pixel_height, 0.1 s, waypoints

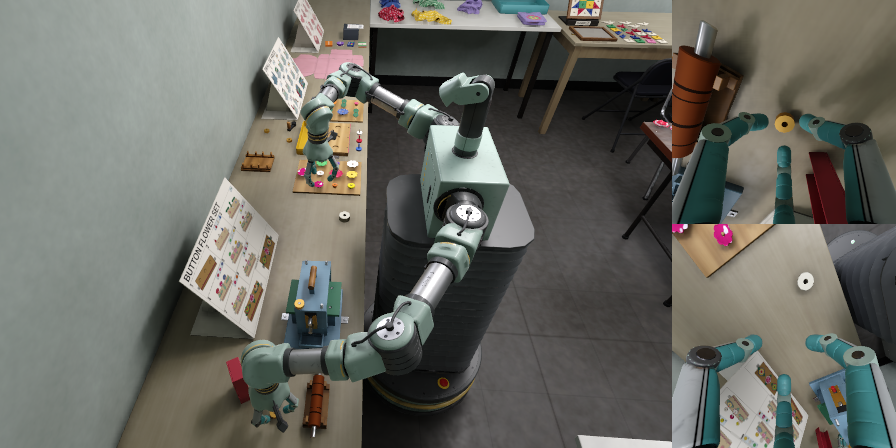R -57 820 1060, 0 100 2, 44 2 -90, 57, tips 0 -37 147, 31 18 147, -32 19 147. L -152 1015 380, 0 100 0, -56 0 -83, 42, tips 0 29 147, 25 -14 147, -25 -14 147. Base. Camera 1056, 0 70 71, 100 0 0

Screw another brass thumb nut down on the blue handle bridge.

R318176235500500500501i500500500m500500500 L274410018500501500499t500500500i500500500m500500500 B500499501
